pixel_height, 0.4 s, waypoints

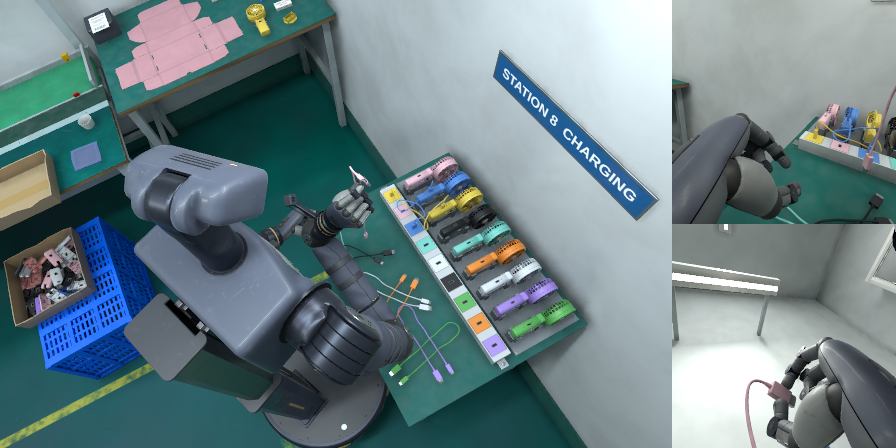R -35 748 481, 73 -45 51, 5 -71 -70, 4, tips 19 33 107, 19 59 108, 6 45 62, -10 43 56, -22 42 51. L -190 1114 563, 78 62 2, -25 34 -91, 8, tips 15 -30 124, 16 -63 125, 6 -44 75, -10 -40 66, -21 -39 60. Base. Camera 1224, -12 88 45, 99 14 0

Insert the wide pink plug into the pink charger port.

R359184430498499501496t501506498i500493497m500500500r500500500l501499501 L322226110t500500500i500499500m500500499r500500501l501500500 B500500500
